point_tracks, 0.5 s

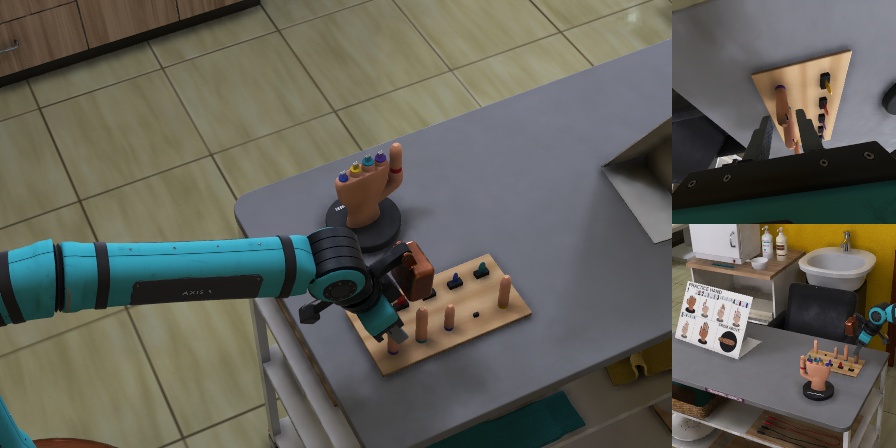R 88 156 1722, 41 45 79, -43 -67 61, 33. Camera 1480, -4 -66 -75
0: (361.6, 293.3, 1.627)
1: (400.3, 337.2, 1.706)
2: (384.5, 312.3, 1.738)

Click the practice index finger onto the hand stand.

0: (361.6, 300.9, 1.642)
1: (395.1, 336.2, 1.731)
2: (389.2, 326.8, 1.743)
